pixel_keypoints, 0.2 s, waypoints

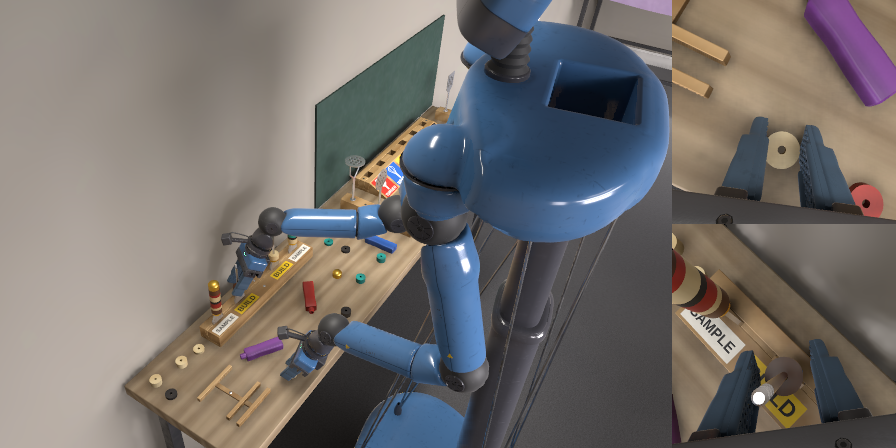R -272 167 1664, -49 77 40, -36 -60 71, 42. L -118 368 1551, -51 56 65, 29 -61 74, 28. Base. Camera 1296, 3 -77 -64

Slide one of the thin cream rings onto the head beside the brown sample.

R422536498406597498399574498 L476679496454705490451714503 B500500500
